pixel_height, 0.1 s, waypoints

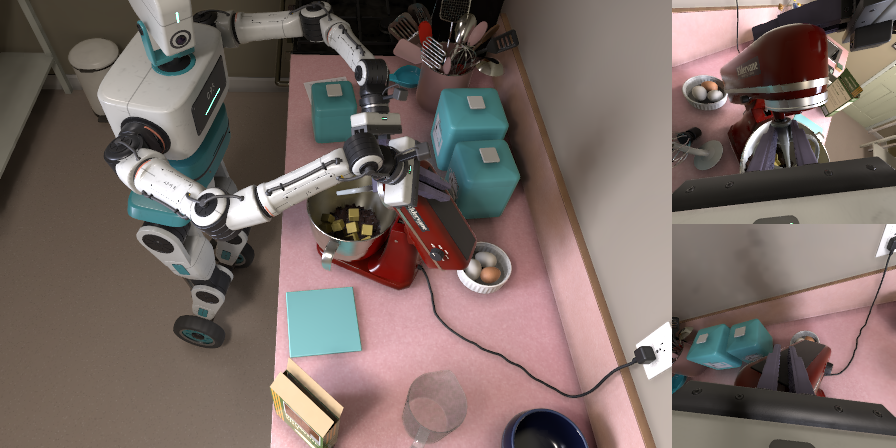R 254 853 678, 71 67 22, -9 39 -92, 14. L 138 927 749, 13 63 -77, -70 -50 -52, 25. Base. Camera 1186, 3 82 57, 100 -3 0

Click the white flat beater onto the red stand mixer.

R440190331500500500500 L384184265496497496475 B500500500
